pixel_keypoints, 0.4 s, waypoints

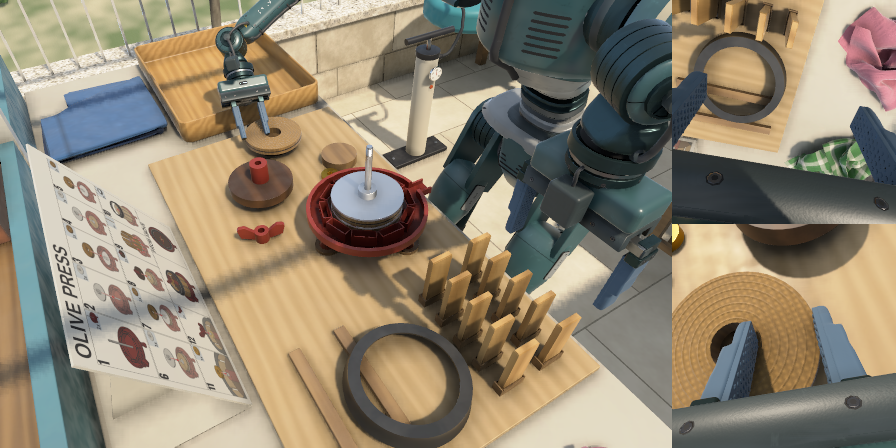R -184 -209 1097, 26 97 -3, -94 25 -24, 43. L 234 34 508, 1 70 71, 51 61 -61, 110. Base. Camera 694, -1 -70 -71

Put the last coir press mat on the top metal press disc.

R406275479431348478408355480 L763413500 B500500500
